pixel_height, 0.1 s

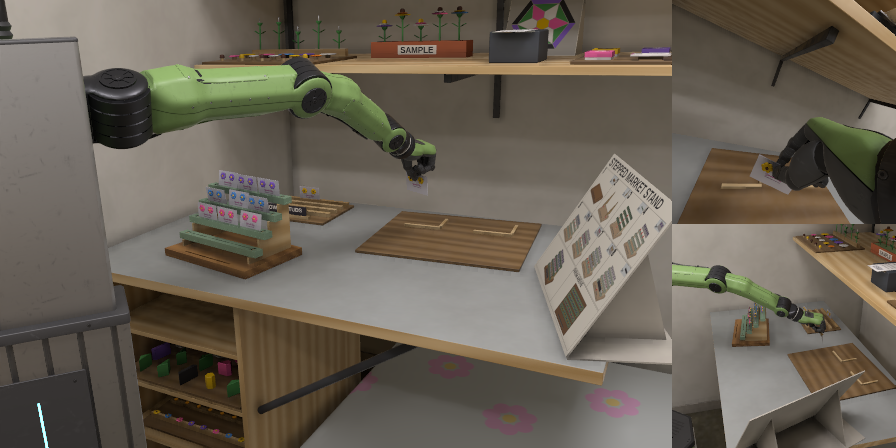R 189 384 1595, 9 91 41, 74 -34 58, 0, tips 21 45 123, 21 57 126, 6 34 78, -10 33 67. Base. Camera 559, -1 30 95, 100 3 0

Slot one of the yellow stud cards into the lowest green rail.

R403163200512499503500t501505498i500494498m500500500r500500500 B500500500
